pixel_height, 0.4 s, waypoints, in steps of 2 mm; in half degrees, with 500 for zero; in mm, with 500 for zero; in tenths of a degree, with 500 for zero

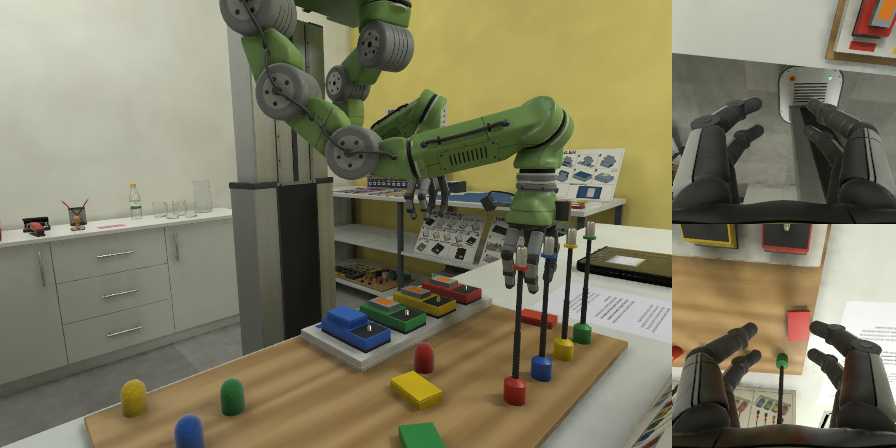R 325 211 643, -2 100 0, 70 2 72, 57, tips 18 -37 146, 18 36 146, -18 37 146, -18 -37 146. L 226 141 968, 0 100 0, -72 0 -70, 49, tips 18 33 147, 18 -32 147, -18 -32 147, -18 32 147. Base. Camera 1057, -1 17 99, 100 3 0

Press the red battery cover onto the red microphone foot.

R537291408500497497501t500500500i500500500m500501500r500500500 L426212458500500500501t500500501i500500500m500500500r500500500 B500500500
